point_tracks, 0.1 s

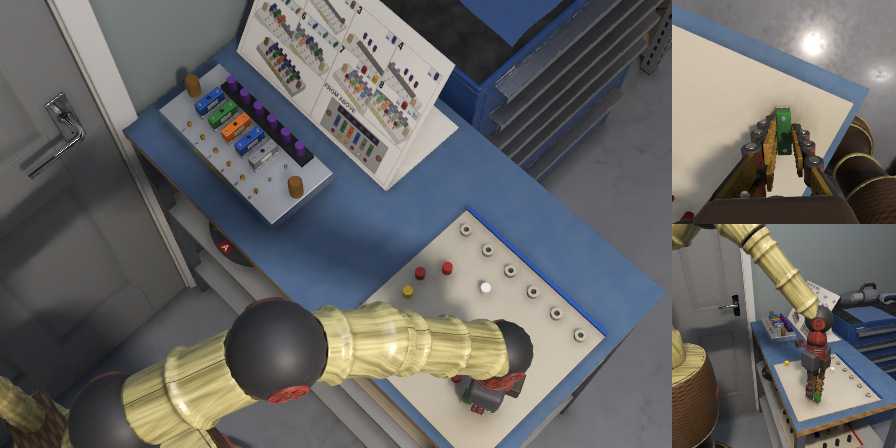R 237 284 1621, 3 40 92, -37 86 -36, 17. Camera 1658, -3 -40 -92
0: (488.9, 378.7, 1.511)
1: (484.0, 386.8, 1.628)
2: (476.7, 407.7, 1.615)

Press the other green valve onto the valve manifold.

0: (489.2, 372.3, 1.488)
1: (482.7, 385.5, 1.602)
2: (478.7, 397.1, 1.595)
